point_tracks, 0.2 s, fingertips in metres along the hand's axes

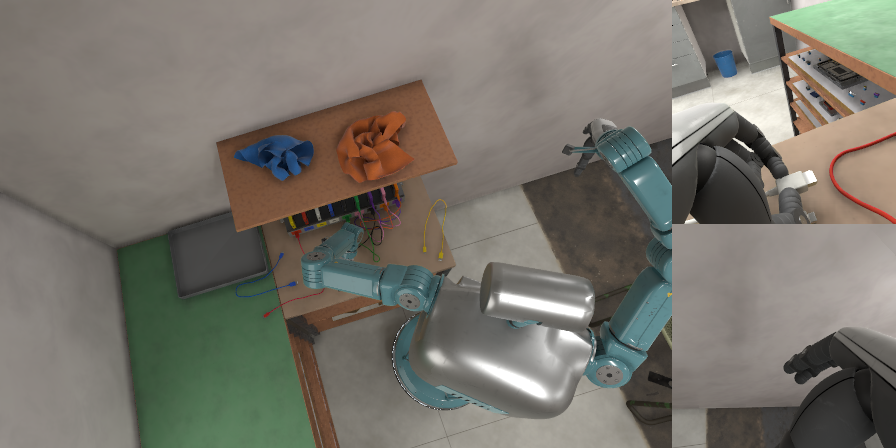R 600 -177 1066, 9 33 94, 38 -88 27, 96, tips 15 -12 123, 21 106 124, 4 106 125. L -8 213 1662, -40 43 81, -28 -90 34, 4, tips 18 -34 106, 19 -60 108, 7 -45 63. Base. Camera 1653, -9 -33 -94
0: (607.1, 123.1, 0.953)
1: (577.2, 170.4, 1.050)
2: (588.3, 130.3, 1.081)
3 thumb: (0.015, -0.012, 0.123)
4 index: (0.021, 0.106, 0.124)
5 middle: (0.004, 0.106, 0.125)
10: (346.3, 268.6, 1.565)
11: (332.1, 276.6, 1.666)
12: (333.8, 282.5, 1.658)
13 thumb: (0.018, -0.034, 0.106)
14 index: (0.019, -0.060, 0.108)
15 middle: (0.007, -0.045, 0.063)
base: (0.000, 0.000, 0.000)

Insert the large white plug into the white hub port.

0: (607.0, 123.1, 0.953)
1: (577.1, 170.4, 1.050)
2: (588.2, 130.3, 1.082)
10: (345.8, 263.3, 1.553)
11: (332.9, 276.5, 1.648)
12: (335.8, 280.9, 1.641)
13 thumb: (0.018, -0.037, 0.105)
14 index: (0.019, -0.056, 0.106)
